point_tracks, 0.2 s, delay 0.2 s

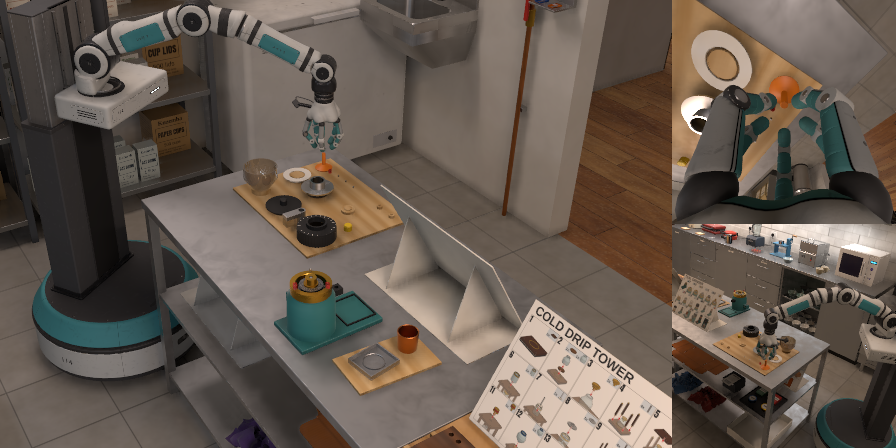R -38 -255 2738, -1 84 54, 98 -9 16, 40, tips 0 -28 146, 27 -8 147, 17 23 146, -16 23 147, -27 -9 147. Base. Camera 2146, 1 -84 -54
0: (323.0, 107.7, 2.673)
1: (313.4, 143.1, 2.733)
2: (332.2, 141.6, 2.743)
3: (0.000, -0.028, 0.146)
4: (0.027, -0.008, 0.147)
5: (0.017, 0.023, 0.146)
6: (-0.016, 0.023, 0.147)
7: (-0.027, -0.009, 0.147)
base: (0.000, 0.000, 0.000)

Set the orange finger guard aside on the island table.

0: (322.8, 111.1, 2.680)
1: (314.3, 146.3, 2.740)
2: (331.1, 144.9, 2.749)
3: (0.000, -0.024, 0.146)
4: (0.022, -0.007, 0.147)
5: (0.014, 0.020, 0.146)
6: (-0.014, 0.019, 0.147)
7: (-0.023, -0.007, 0.147)
